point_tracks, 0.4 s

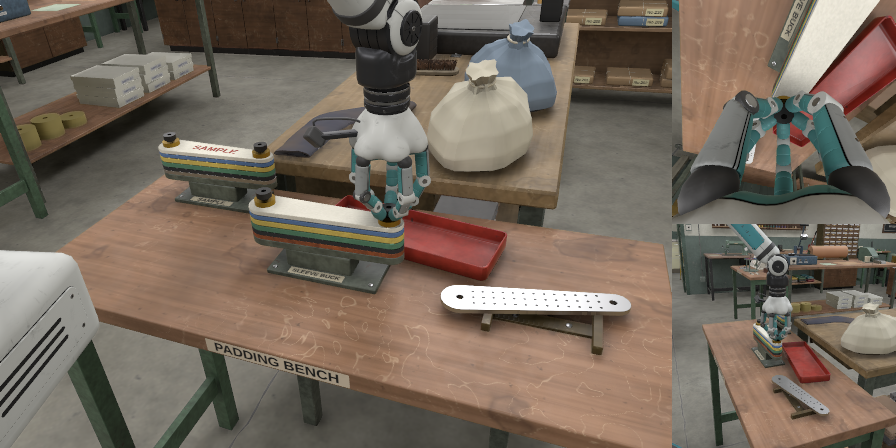R 76 -26 788, 7 84 53, 75 -39 53, 18, tips 0 -17 146, 16 -6 146, 10 13 146, -11 13 146, -16 -5 145. Base. Camera 1333, -6 -85 -53
0: (386.5, 127.0, 0.724)
1: (378.5, 210.1, 0.778)
2: (396.8, 200.3, 0.798)
3: (0.000, -0.017, 0.146)
4: (0.016, -0.006, 0.146)
5: (0.010, 0.013, 0.146)
6: (-0.011, 0.013, 0.146)
7: (-0.016, -0.005, 0.145)
base: (0.000, 0.000, 0.000)

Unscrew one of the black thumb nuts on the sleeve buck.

0: (386.4, 126.2, 0.724)
1: (388.4, 208.8, 0.777)
2: (387.2, 200.8, 0.797)
3: (0.000, 0.003, 0.134)
4: (-0.010, 0.005, 0.127)
5: (-0.006, -0.009, 0.127)
6: (0.008, -0.009, 0.126)
7: (0.010, 0.000, 0.127)
